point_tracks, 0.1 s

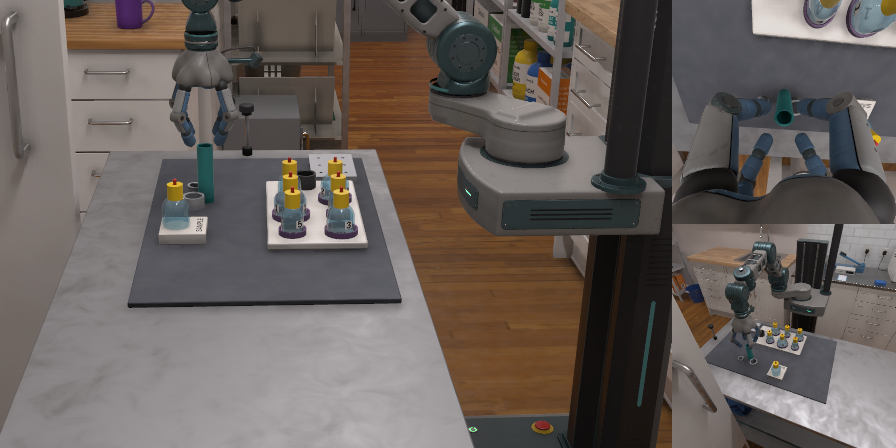R -243 -168 1992, -2 93 38, -59 30 -75, 53, tips 0 -36 157, 36 0 157, 0 36 157, -36 0 157. Camera 743, 2 -93 -38
0: (201.1, 68.0, 1.947)
1: (216.5, 127.2, 2.020)
2: (189.3, 136.5, 1.965)
3: (0.000, -0.036, 0.157)
4: (0.036, 0.000, 0.157)
5: (0.000, 0.036, 0.157)
6: (-0.036, 0.000, 0.157)

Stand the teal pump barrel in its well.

0: (201.5, 75.8, 1.952)
1: (212.6, 136.0, 2.016)
2: (193.9, 142.5, 1.979)
3: (0.000, -0.024, 0.157)
4: (0.025, 0.000, 0.157)
5: (0.000, 0.024, 0.157)
6: (-0.025, 0.000, 0.157)
